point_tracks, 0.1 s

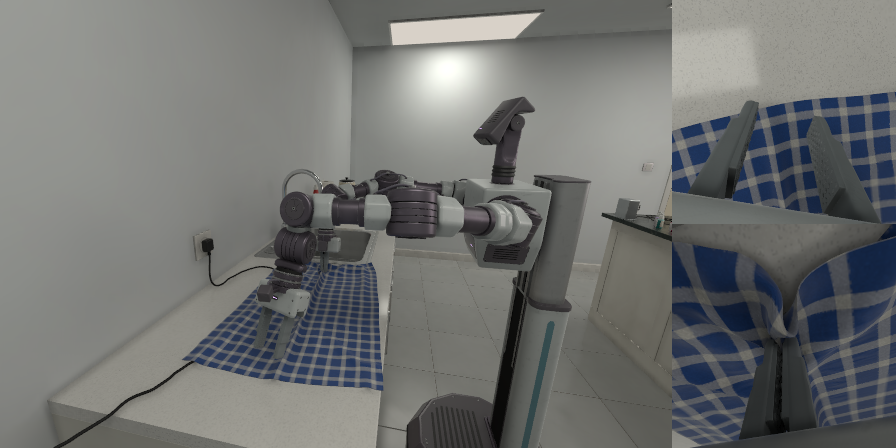R -46 190 1143, -5 100 6, 98 6 -20, 2. L -141 264 622, -24 97 -9, -83 -16 54, 46. Camera 1387, 1 -97 -26
0: (324.6, 241.4, 1.137)
1: (320.2, 272.3, 1.146)
2: (325.8, 272.9, 1.141)
10: (282.2, 293.2, 0.633)
11: (256.3, 344.3, 0.639)
12: (278.8, 356.6, 0.604)

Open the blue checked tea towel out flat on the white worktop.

0: (324.6, 241.0, 1.137)
1: (315.2, 271.5, 1.150)
2: (330.9, 273.0, 1.137)
10: (282.1, 293.3, 0.633)
11: (256.3, 344.4, 0.639)
12: (278.8, 356.7, 0.604)
